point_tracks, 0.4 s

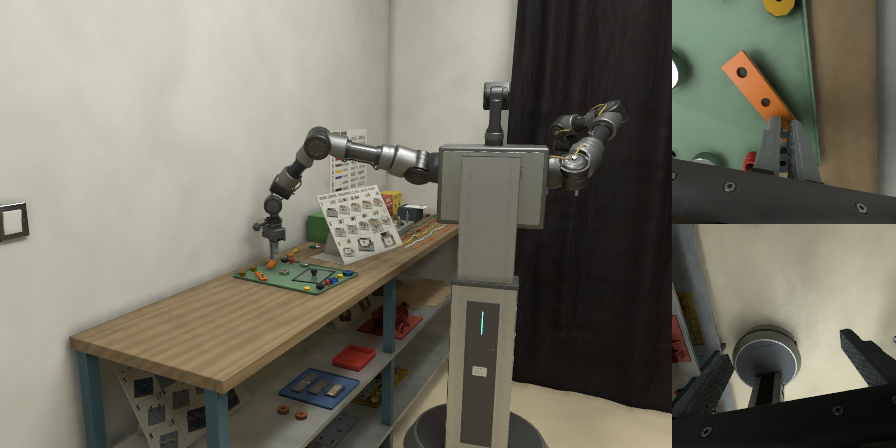R 964 -136 2373, 0 98 20, 95 6 -29, 110. L -243 129 2183, 0 98 20, -56 -17 81, 9. Base. Camera 612, 0 -98 -20
0: (562.5, 163.2, 2.348)
1: (544.0, 190.7, 2.392)
2: (576.7, 191.9, 2.354)
10: (272.6, 225.9, 2.159)
11: (271.5, 254.9, 2.195)
12: (275.0, 256.5, 2.171)
base: (0.000, 0.000, 0.000)

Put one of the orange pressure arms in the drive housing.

0: (562.7, 163.3, 2.348)
1: (544.3, 190.7, 2.392)
2: (576.9, 192.0, 2.354)
10: (276.0, 198.8, 2.167)
11: (275.5, 228.4, 2.200)
12: (277.9, 229.3, 2.184)
